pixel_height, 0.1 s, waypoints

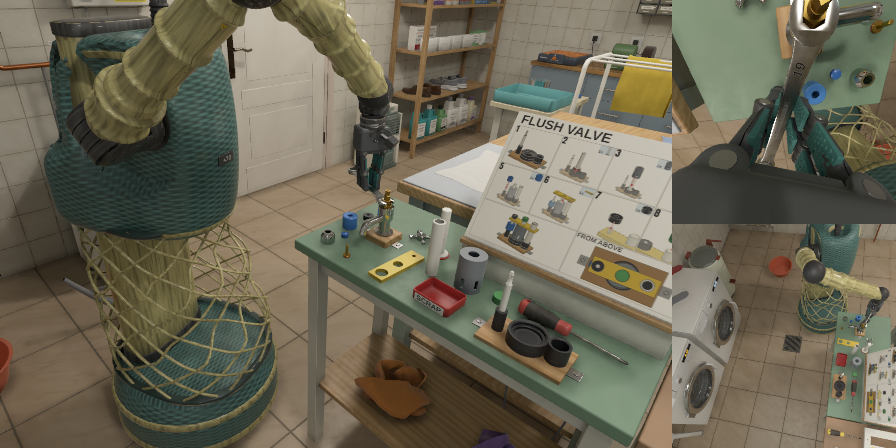R 101 466 1083, 0 100 0, -93 0 -36, 20. Camera 587, 2 48 88, 100 -3 0

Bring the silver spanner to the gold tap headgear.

R366180121500493500480
